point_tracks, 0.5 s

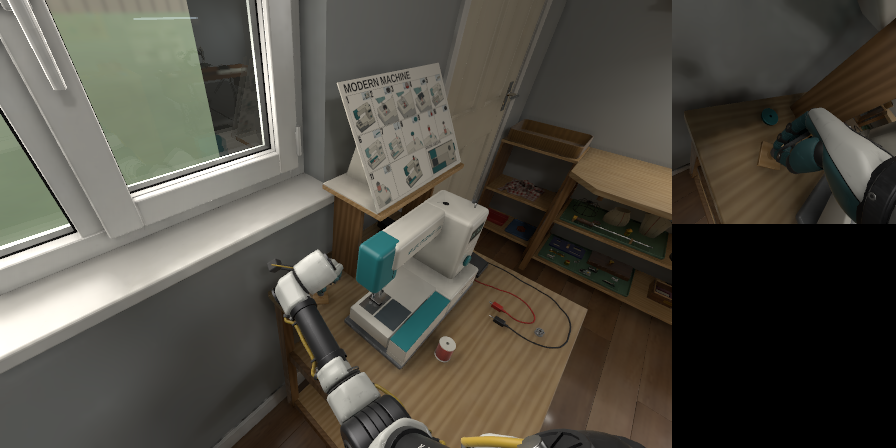R -42 178 834, -3 76 65, 17 -63 75, 0, tips 16 40 124, 24 53 125, 7 50 125, -10 40 64, -22 39 58. Base. Head -33 34. Camera 1415, 4 -79 -61
0: (319.4, 257.5, 0.757)
1: (318.9, 290.2, 0.827)
2: (320.4, 284.5, 0.842)
3: (0.016, 0.040, 0.124)
4: (0.024, 0.053, 0.125)
5: (0.007, 0.050, 0.125)
6: (-0.010, 0.040, 0.064)
7: (-0.022, 0.039, 0.058)
base: (0.000, 0.000, 0.000)
head: (-0.574, 0.593)

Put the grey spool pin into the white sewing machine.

0: (319.8, 237.2, 0.696)
1: (321.8, 272.4, 0.772)
2: (323.7, 266.3, 0.786)
3: (0.016, 0.042, 0.124)
4: (0.024, 0.052, 0.125)
5: (0.006, 0.049, 0.125)
head: (-0.572, 0.593)
